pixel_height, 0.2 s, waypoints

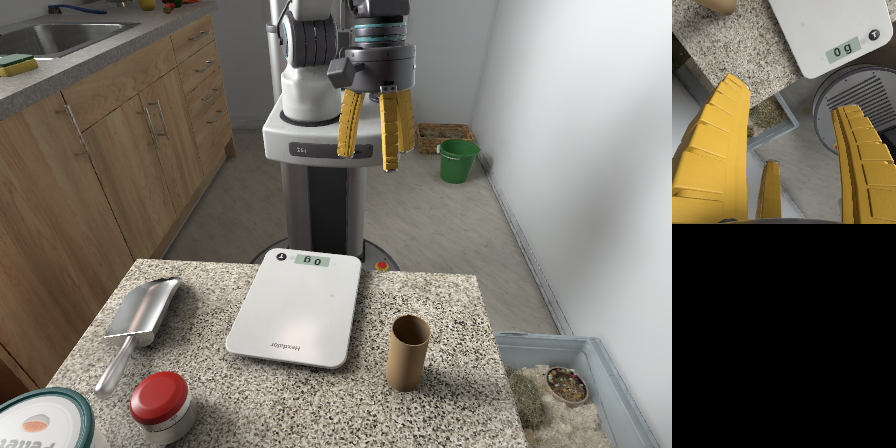R 62 260 497, 5 98 -17, -93 11 36, 78. Camera 473, 0 60 80, 100 0 0

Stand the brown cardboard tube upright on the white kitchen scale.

R387190197494533491499
